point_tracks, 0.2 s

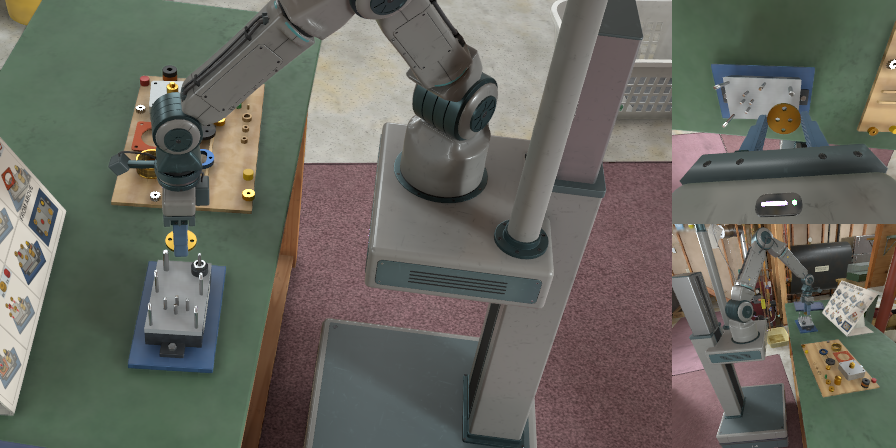R -243 19 1634, -7 73 68, -10 -69 72, 48. Base. Camera 1286, 8 -73 -68
0: (177.8, 177.5, 1.552)
1: (180.0, 250.5, 1.610)
2: (180.1, 220.5, 1.659)
base: (0.000, 0.000, 0.000)

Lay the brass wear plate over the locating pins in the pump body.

0: (174.0, 204.1, 1.522)
1: (176.5, 276.9, 1.581)
2: (176.4, 246.8, 1.627)
